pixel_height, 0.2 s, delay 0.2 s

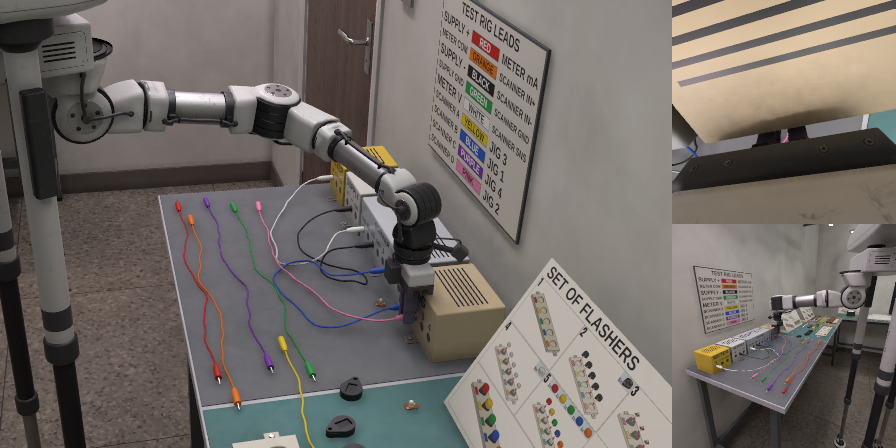R 172 900 1338, 1 100 -1, 26 -1 -97, 10. Base. Camera 946, 2 47 88, 100 -5 0

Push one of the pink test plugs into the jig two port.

R405313047500500500515 B500500500
